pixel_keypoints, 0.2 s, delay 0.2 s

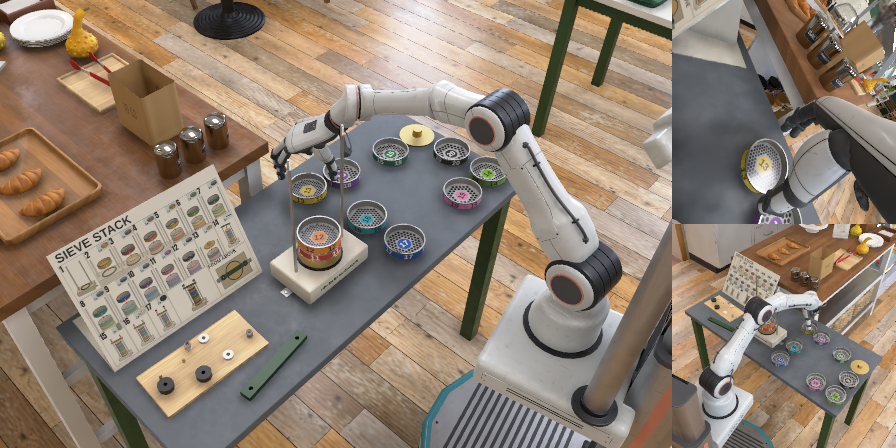R -77 -138 1837, 2 58 82, -99 -9 9, 120, tips 21 -5 177, 33 137 178, 9 137 178, -14 57 94, -30 56 84. Base. Camera 1303, 0 -70 -72

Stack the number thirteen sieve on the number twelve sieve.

R468381506494429506447421506t500500500i500500500m500500500r500500500l500500500
